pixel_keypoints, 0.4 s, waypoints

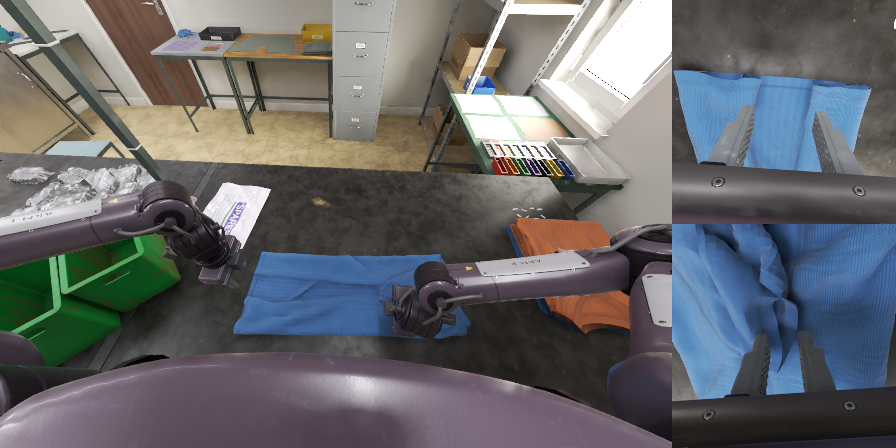R 165 229 634, 3 24 97, -7 97 -24, 24. L -264 134 599, 1 53 85, 8 -85 52, 49. Base. Head 4 54. Camera 687, 0 -59 -81

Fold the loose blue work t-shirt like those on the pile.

R569636473557612480557642475 L381546500 B499500500 E499496
